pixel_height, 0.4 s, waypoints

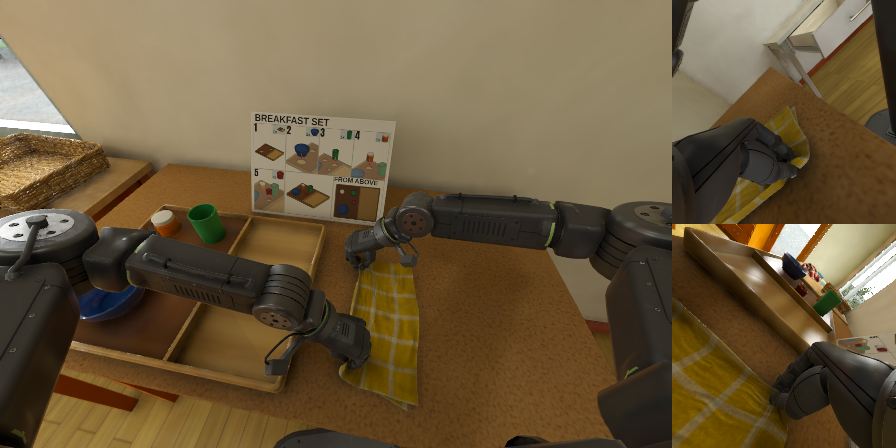R 51 488 338, -2 100 0, -98 -2 17, 0, tips 14 28 104, 18 39 104, 6 37 104, -11 38 102, -23 40 92. L 24 487 134, 2 100 -1, -98 2 18, 0, tips 13 -34 105, 21 -43 105, 3 -44 106, -11 -38 102, -23 -40 92. Base. Camera 504, 0 71 70, 100 0 0

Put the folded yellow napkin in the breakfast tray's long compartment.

R357258043500500500500t502525489i498486493m498494497r500500500l500500500 L349354043t503470485i496512494m501510495r500501500l500500500 B500500500
